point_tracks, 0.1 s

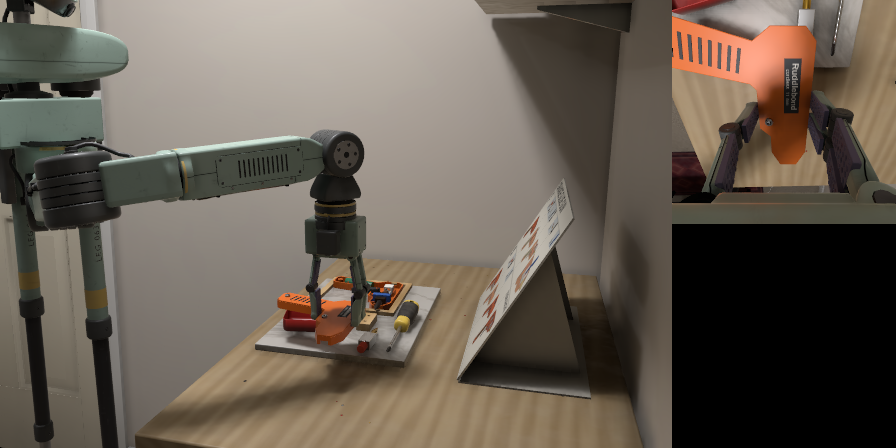R 2 134 1051, 2 98 21, 95 5 -30, 55. Camera 449, 0 -98 -21
0: (334.9, 234.0, 1.026)
1: (313.4, 306.6, 1.063)
2: (359.2, 310.8, 1.040)

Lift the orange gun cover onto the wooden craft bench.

0: (324.7, 249.3, 0.978)
1: (304.7, 325.0, 1.012)
2: (346.7, 329.5, 0.993)
